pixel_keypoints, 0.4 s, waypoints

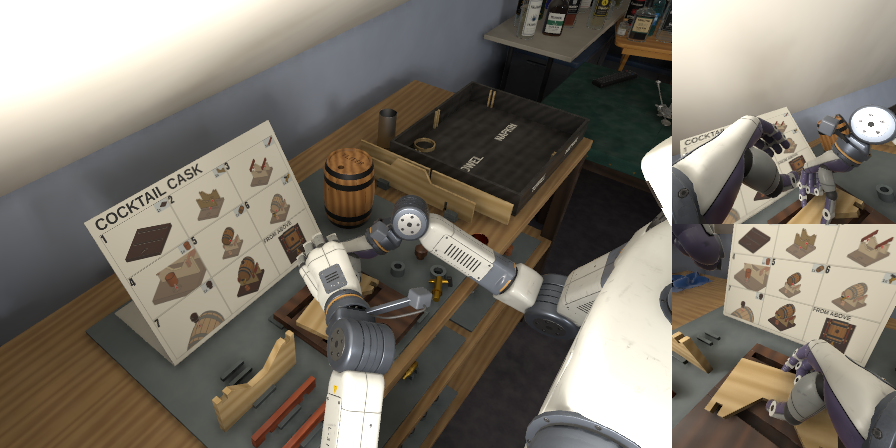R -12 139 1037, -27 94 19, -87 -32 37, 30, tips 17 14 124, 15 74 125, 6 43 66, -10 40 59, -21 40 53. L 4 63 887, 2 1 100, 44 90 -2, 36, tips 15 -21 125, 21 -72 126, 4 -72 125, -12 -73 122, -27 -75 109. Camera 1653, 0 -75 -66

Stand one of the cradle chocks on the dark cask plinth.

R518466504509559473496553479t501530493i504472492m500501497r499502497l500502497 L518577513514586514503535507t500501500i500499500m500500500r500499500l500500500
